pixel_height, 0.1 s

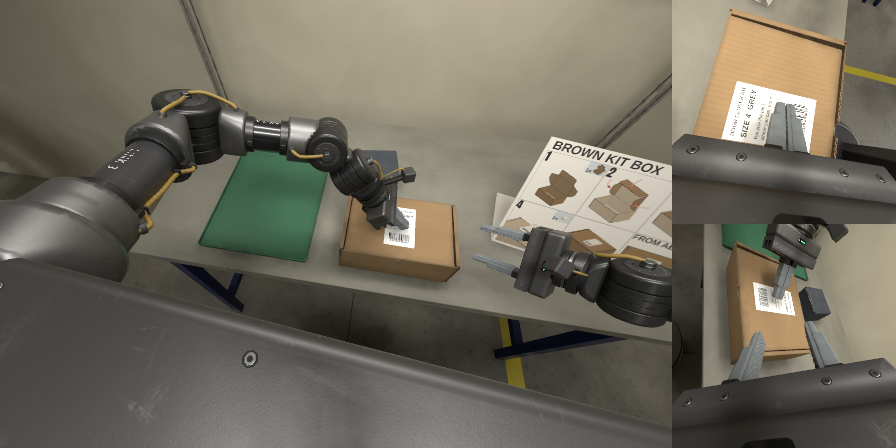R 294 475 244, -61 50 61, 12 -71 69, 50. L 166 568 347, 63 77 -11, -17 0 -99, 0. Base. Head 14 59. Camera 699, 0 85 52, 100 0 0

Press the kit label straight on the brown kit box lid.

R484243224500500500500 L401234123500500500505 B500500500 E499500
